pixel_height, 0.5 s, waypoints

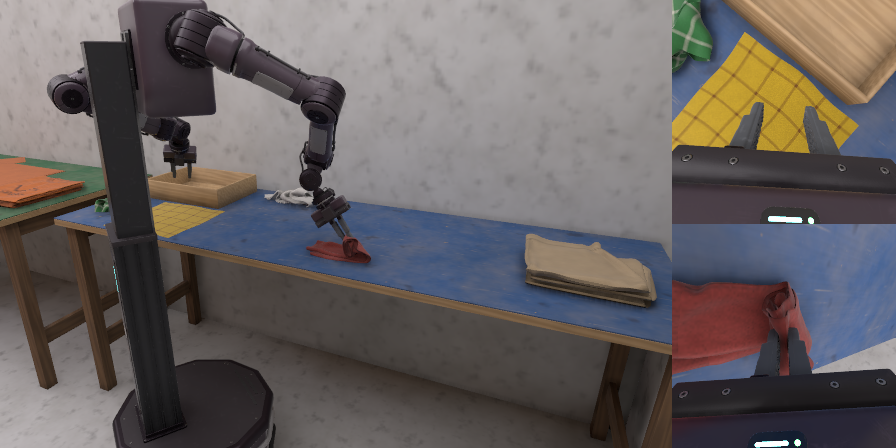R 38 519 1283, 54 81 -23, 82 -56 -7, 8. L -576 420 1673, -17 88 44, 97 8 21, 43. Base. Camera 576, 0 35 94, 100 0 0

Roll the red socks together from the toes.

R338241041507502470498 L181173156 B500500500
